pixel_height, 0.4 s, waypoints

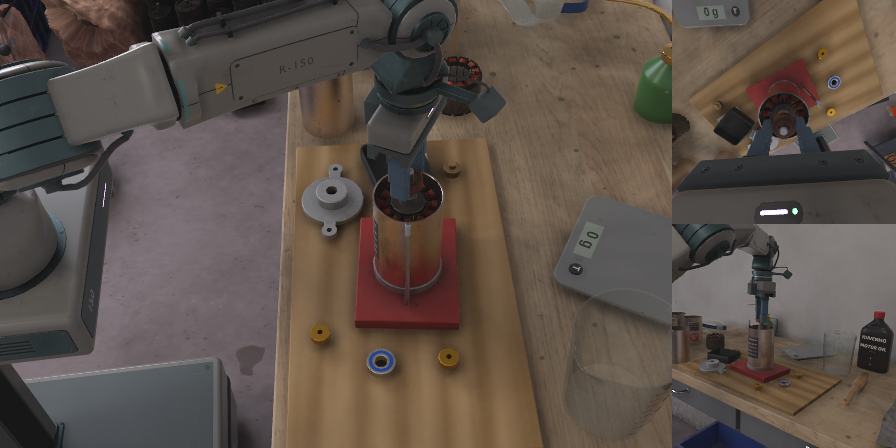R 40 667 632, 0 100 0, -44 0 -90, 33. Camera 868, -5 76 65, 100 6 0

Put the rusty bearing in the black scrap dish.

R407158229500500500467
